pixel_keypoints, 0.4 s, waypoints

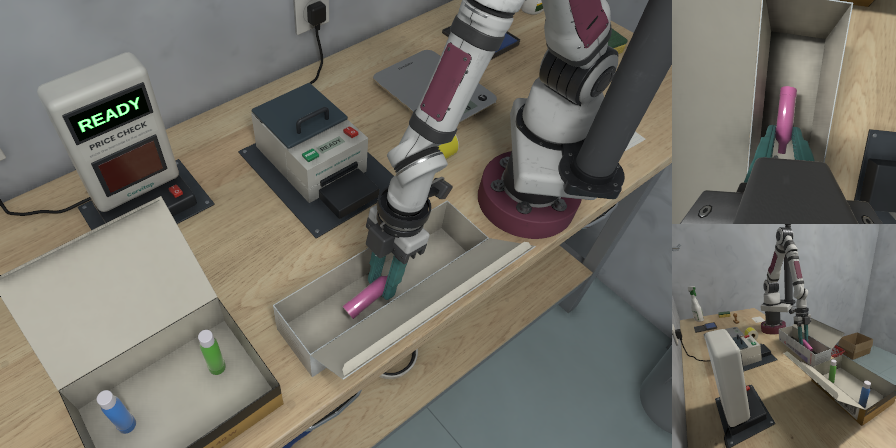R 69 89 867, -11 68 72, -61 -62 49, 23. Camera 791, 0 -62 -79

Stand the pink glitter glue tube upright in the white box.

R549509480559588497543563494
